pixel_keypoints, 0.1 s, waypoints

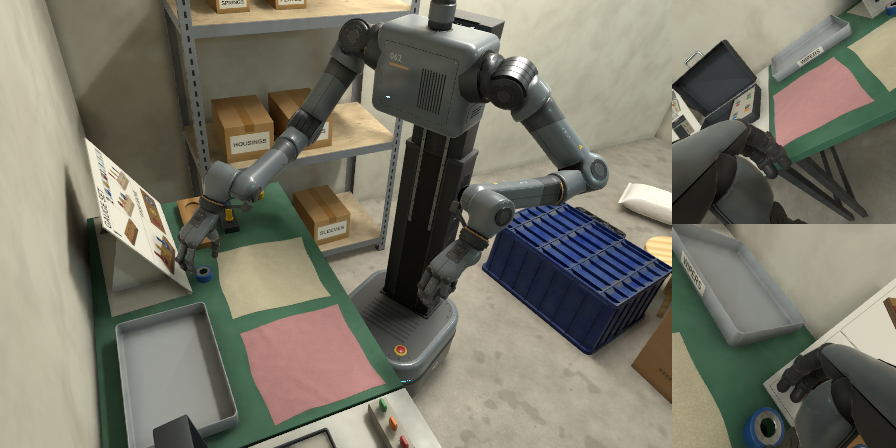R -341 94 1243, -4 79 61, -64 45 -62, 57, tips 17 10 123, 27 83 124, 6 83 124, -13 40 67. L 230 153 1099, -5 79 61, 78 -35 52, 56, tips 17 -11 124, 27 -82 125, 6 -83 125, -13 -40 67. Base. Camera 915, 5 -79 -62

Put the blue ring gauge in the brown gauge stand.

R361514519376558513358575522t500509500i499491500m500492500r500500499 L610538500611587502587610498t500500500i500500500m500500500r500500500 B500500500
